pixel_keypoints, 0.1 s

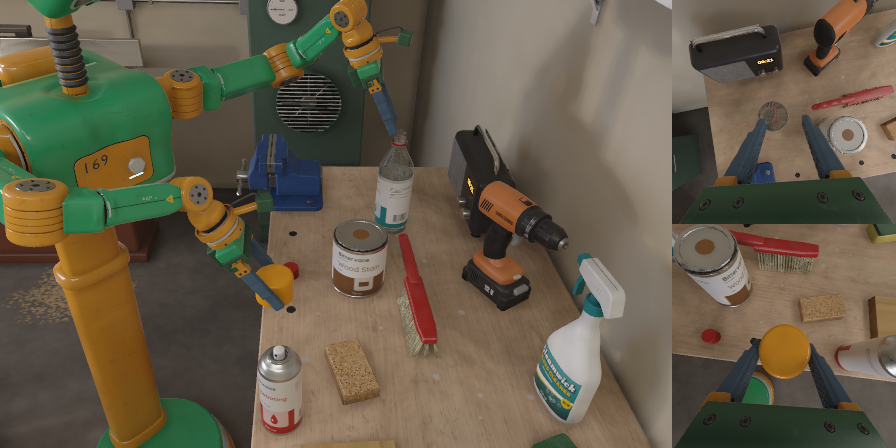R -101 108 960, 50 66 56, 9 60 -80, 62. L 112 -203 1135, 39 76 52, -7 59 -81, 52. Camera 1665, 3 -80 -59

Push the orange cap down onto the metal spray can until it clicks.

R382515448430570444424619445 L537255518559346519558323518
